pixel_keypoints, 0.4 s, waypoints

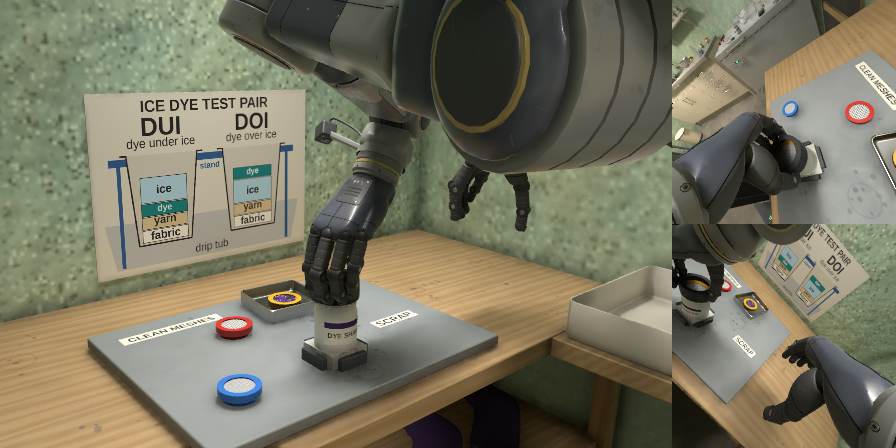R 218 -11 921, -3 97 26, -82 -17 55, 80, tips 15 -1 124, 21 94 125, 4 94 125, -13 95 122, -27 95 107. L 2 75 811, -2 94 33, 59 -26 77, 52, tips 16 -14 124, 21 -81 126, 4 -80 125, -12 -74 122, -28 -76 109. Base. Camera 398, 2 -97 -26

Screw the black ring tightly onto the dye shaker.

R658362500t500500500i500500500m500500500r500500500l500500500 L505458510513587496486604509t501480497i499512499m500506499r500500500l500500500 B500500500
